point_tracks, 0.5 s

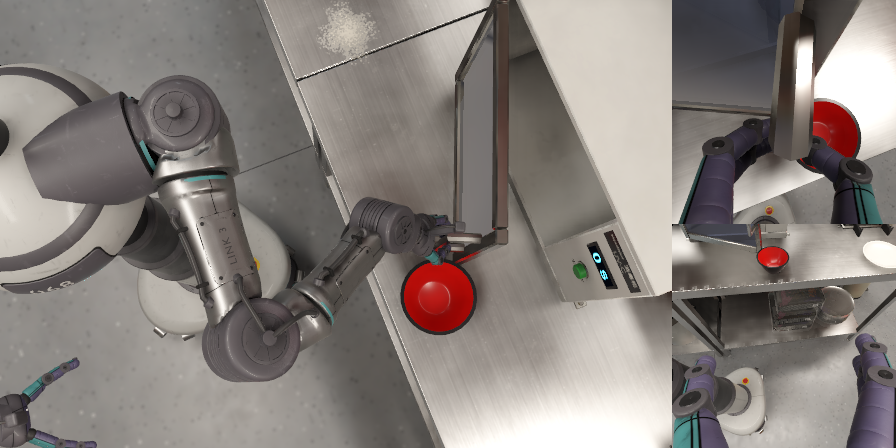R -305 215 788, 76 -5 65, 27 93 -24, 83, tips 0 -50 96, 8 49 97, -8 49 97. L 157 24 952, 59 13 80, -4 99 -14, 6, tips 0 10 95, 8 -5 95, -8 -9 96. Camera 2013, 0 -14 -99
0: (-36.5, 430.5, 0.711)
1: (69.7, 361.8, 0.801)
2: (85.2, 448.9, 0.776)
3: (0.000, -0.050, 0.096)
4: (0.008, 0.049, 0.097)
5: (-0.008, 0.049, 0.097)
10: (402.4, 229.3, 0.856)
11: (444.9, 248.9, 0.950)
12: (445.1, 231.0, 0.954)
13: (0.000, 0.010, 0.095)
14: (0.008, -0.005, 0.095)
15: (-0.008, -0.009, 0.096)

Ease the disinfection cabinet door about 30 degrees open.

0: (-36.6, 429.9, 0.711)
1: (69.6, 361.3, 0.801)
2: (85.1, 448.3, 0.776)
10: (401.2, 228.3, 0.856)
11: (443.7, 246.0, 0.950)
12: (444.0, 232.1, 0.953)
13: (0.000, -0.003, 0.089)
14: (0.008, 0.000, 0.093)
15: (-0.008, 0.002, 0.092)
